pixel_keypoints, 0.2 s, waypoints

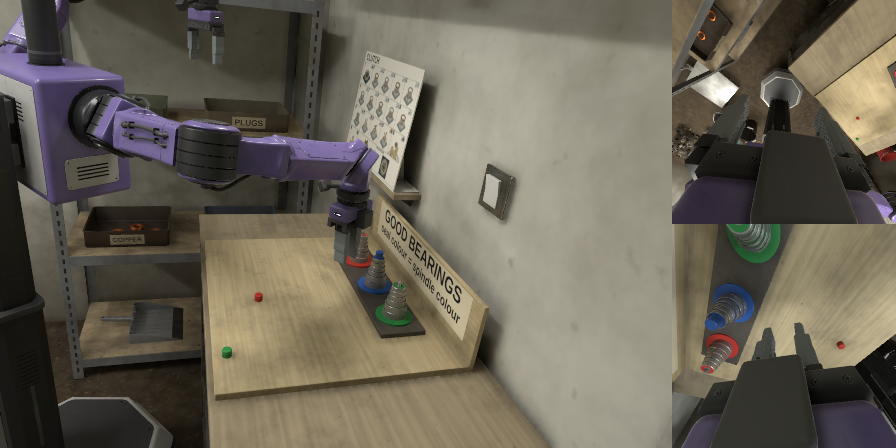R 22 65 1068, -10 91 40, -60 27 -76, 30. L -364 -465 1367, -11 91 40, 78 33 -54, 94. Base. Camera 1481, 11 -91 -40

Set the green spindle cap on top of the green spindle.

R492483457491555462480569456 L370181501 B500500500
